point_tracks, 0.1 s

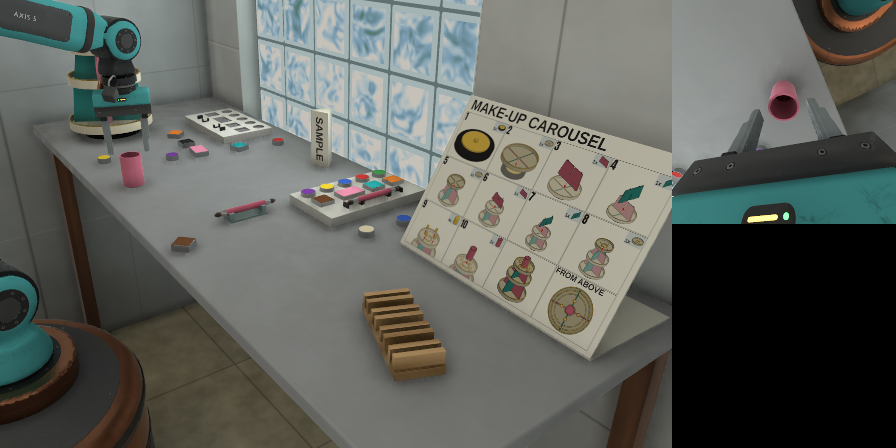R -443 -166 1343, 0 91 42, -95 13 -28, 62. Base. Camera 516, 0 -90 -43
0: (119.6, 89.5, 1.292)
1: (147.4, 143.7, 1.355)
2: (107.3, 147.3, 1.331)
base: (0.000, 0.000, 0.000)

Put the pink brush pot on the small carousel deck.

0: (120.4, 101.1, 1.302)
1: (148.5, 154.0, 1.365)
2: (108.8, 158.2, 1.342)
